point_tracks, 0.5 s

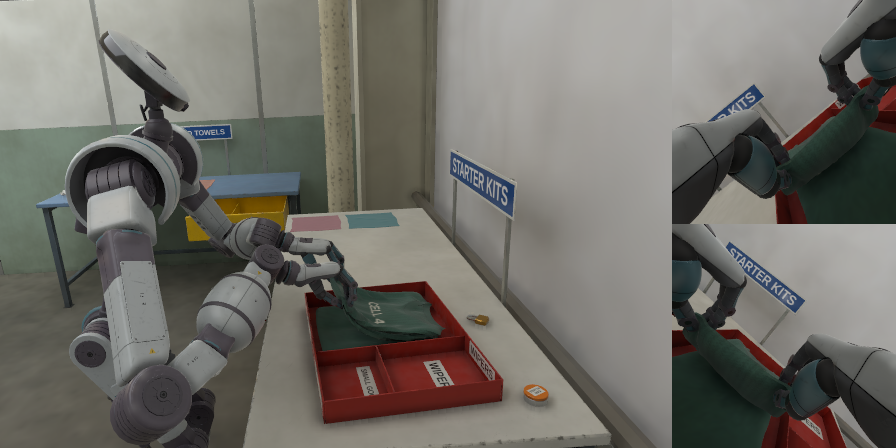R 20 215 1316, 51 80 30, 81 -57 13, 2, tips 27 49 152, 30 73 155, 6 70 154. L -7 163 1496, 52 80 30, -86 47 22, 3, tips 18 -44 153, 29 -67 154, 6 -68 155. Base. Camera 1539, -4 -96 -29
0: (319.5, 267.0, 1.280)
1: (338.9, 303.0, 1.314)
2: (345.4, 298.3, 1.317)
3: (0.027, 0.049, 0.152)
4: (0.030, 0.073, 0.155)
5: (0.006, 0.070, 0.154)
10: (312.7, 244.7, 1.460)
11: (329.8, 276.4, 1.498)
12: (336.0, 273.2, 1.493)
13: (0.018, -0.044, 0.153)
14: (0.029, -0.067, 0.154)
15: (0.006, -0.068, 0.155)
base: (0.000, 0.000, 0.000)

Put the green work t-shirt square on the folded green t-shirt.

0: (311.4, 279.4, 1.286)
1: (329.8, 315.4, 1.321)
2: (335.7, 311.3, 1.324)
3: (0.025, 0.071, 0.142)
4: (0.029, 0.055, 0.147)
5: (0.006, 0.063, 0.150)
10: (305.9, 255.6, 1.467)
11: (322.1, 287.4, 1.505)
12: (327.6, 284.8, 1.501)
13: (0.024, -0.073, 0.142)
14: (0.029, -0.050, 0.147)
15: (0.006, -0.057, 0.150)
